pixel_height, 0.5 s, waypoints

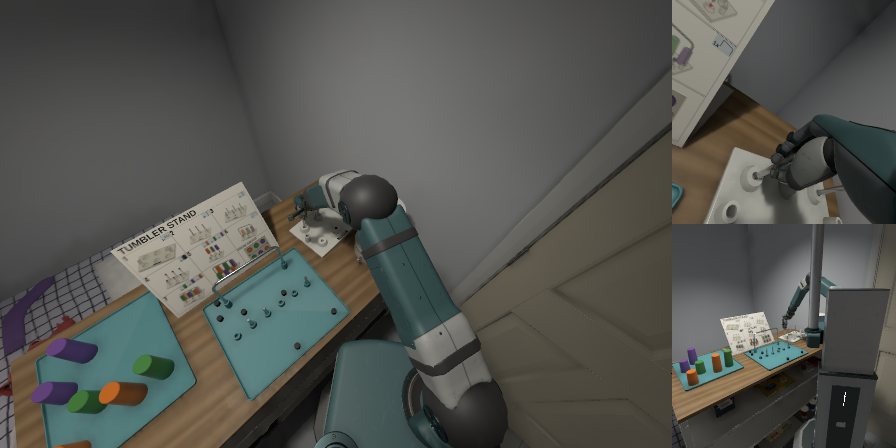R -131 754 615, 0 100 0, -45 0 89, 0, tips 15 39 124, 24 54 125, 6 54 125. Base. Camera 862, 0 79 61, 100 0 0

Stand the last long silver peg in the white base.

R302218090500500500499t500508498i498495498m500497498 B500500500
